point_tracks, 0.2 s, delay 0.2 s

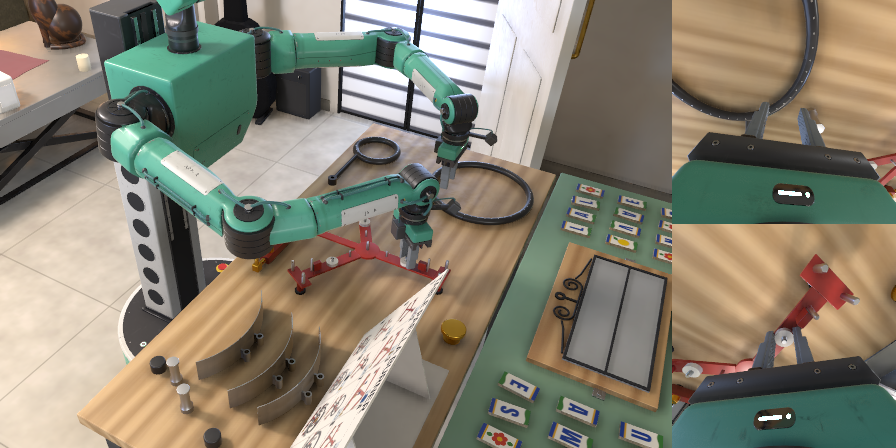R 167 81 1428, -4 79 61, 33 58 -74, 26. L 300 -120 1643, -3 79 62, -48 53 -70, 44. Base. Camera 1006, 3 -78 -62
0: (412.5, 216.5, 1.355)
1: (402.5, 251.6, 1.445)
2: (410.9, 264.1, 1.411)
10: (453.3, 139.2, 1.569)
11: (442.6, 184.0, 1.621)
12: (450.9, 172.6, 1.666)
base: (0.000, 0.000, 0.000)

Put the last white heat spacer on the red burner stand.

0: (412.5, 216.9, 1.357)
1: (401.4, 250.4, 1.451)
2: (411.9, 265.8, 1.409)
10: (453.3, 139.3, 1.569)
11: (442.6, 184.1, 1.621)
12: (450.9, 172.7, 1.665)
